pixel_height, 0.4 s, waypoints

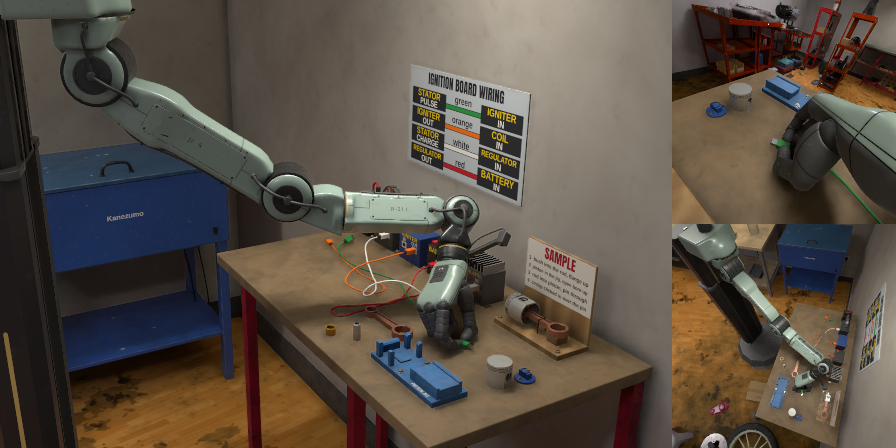R 233 736 1325, 27 92 -28, -68 -2 -73, 0, tips 23 43 128, 24 70 130, 8 53 77, -13 50 68. Base. Camera 734, 0 35 94, 100 0 0

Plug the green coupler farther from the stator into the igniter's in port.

R460333024499494496500t502519489i504481488m500500500r500500499 B500500500
